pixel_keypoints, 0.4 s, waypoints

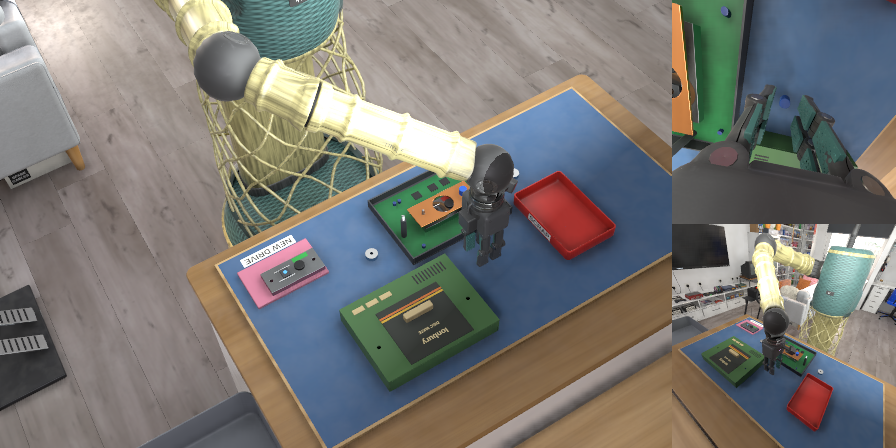R 285 45 1673, 9 61 79, 48 67 -57, 32. Camera 1429, -9 -61 -79

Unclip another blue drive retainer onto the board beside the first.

R642414487632461487647488487
